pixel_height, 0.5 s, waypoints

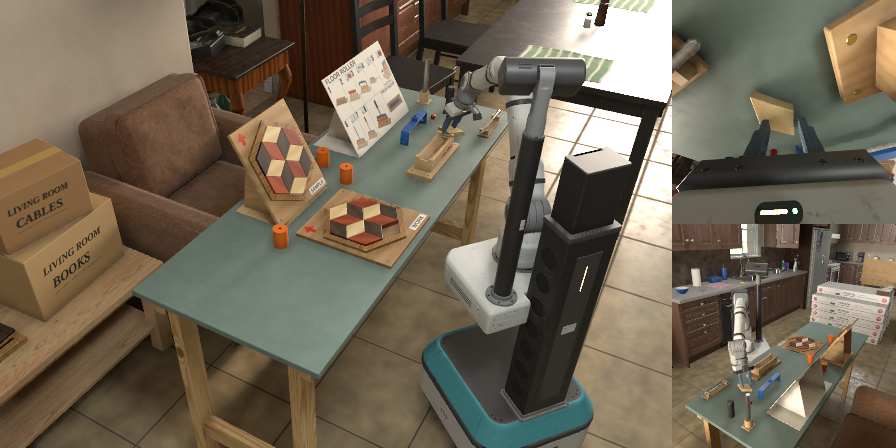R 420 1149 2155, -22 92 32, -81 1 -58, 40. Base. Camera 1179, 0 60 80, 100 0 0

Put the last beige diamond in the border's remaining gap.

R449120053500500500527 B500500500
